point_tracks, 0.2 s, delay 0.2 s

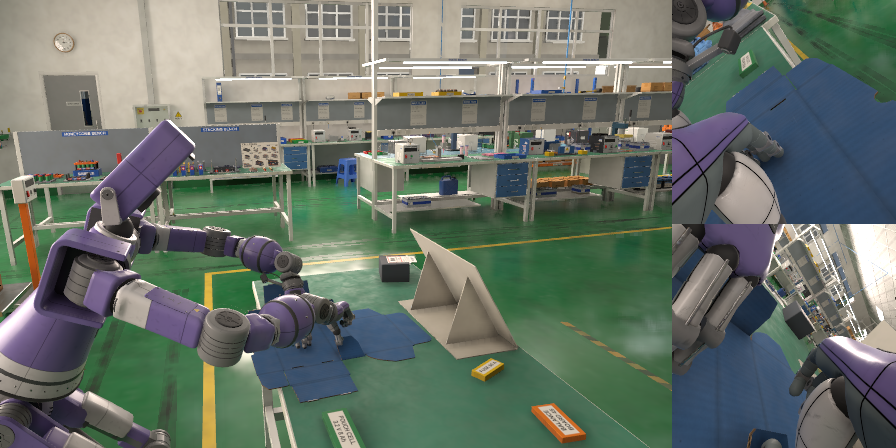R 29 316 1419, 43 79 43, 17 -54 82, 31, tips 21 14 107, 16 78 108, 6 43 74, -10 40 66. L -122 335 1465, 4 97 22, -30 -20 93, 96, tips 16 14 123, 21 -105 124, 3 -112 124, -12 -107 121. Base. Camera 691, -2 -97 -24
0: (327.0, 302.1, 1.367)
1: (343.7, 338.5, 1.398)
2: (346.4, 325.7, 1.440)
3: (0.021, 0.014, 0.107)
4: (0.016, 0.078, 0.108)
5: (0.006, 0.043, 0.074)
6: (-0.010, 0.040, 0.066)
10: (291.9, 297.2, 1.439)
11: (290.2, 327.1, 1.519)
12: (298.9, 343.1, 1.411)
13: (0.016, 0.014, 0.123)
14: (0.021, -0.105, 0.124)
15: (0.003, -0.112, 0.124)
16: (-0.012, -0.107, 0.121)
base: (0.000, 0.000, 0.000)

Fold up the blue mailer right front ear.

0: (323.5, 287.9, 1.315)
1: (340.5, 326.1, 1.345)
2: (342.9, 313.8, 1.387)
3: (0.016, 0.016, 0.107)
4: (0.016, 0.077, 0.107)
10: (292.0, 301.9, 1.441)
11: (289.7, 331.0, 1.522)
12: (297.9, 347.7, 1.418)
13: (0.015, 0.001, 0.126)
15: (0.005, -0.095, 0.127)
16: (-0.013, -0.106, 0.122)
